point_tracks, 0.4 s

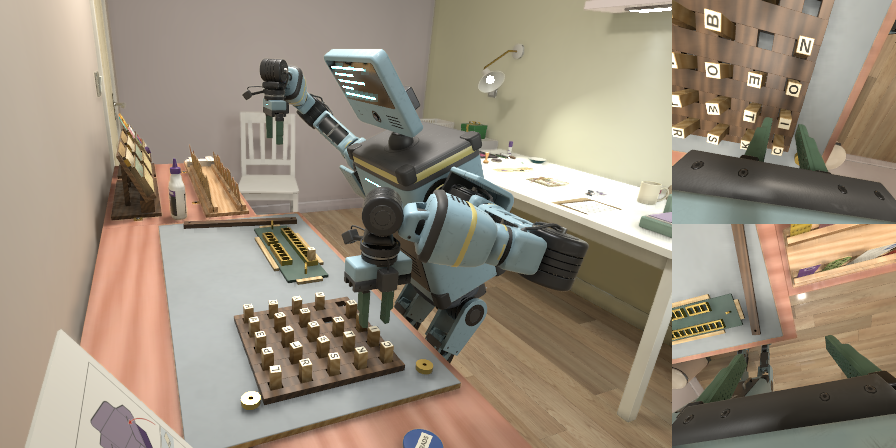R -202 -284 1471, -4 94 35, -39 -33 86, 110. L 71 173 829, -4 94 35, 92 -10 37, 33. Base. Camera 1509, 4 -94 -35
0: (273.3, 98.7, 1.430)
1: (278.9, 140.0, 1.415)
2: (268.3, 133.3, 1.527)
10: (378.0, 257.5, 0.788)
11: (386.1, 314.1, 0.839)
12: (360.3, 319.2, 0.819)
base: (0.000, 0.000, 0.000)

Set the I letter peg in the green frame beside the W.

0: (273.3, 98.7, 1.430)
1: (279.0, 140.0, 1.415)
2: (268.3, 133.3, 1.527)
10: (378.1, 266.7, 0.794)
11: (386.1, 322.4, 0.845)
12: (360.5, 327.6, 0.825)
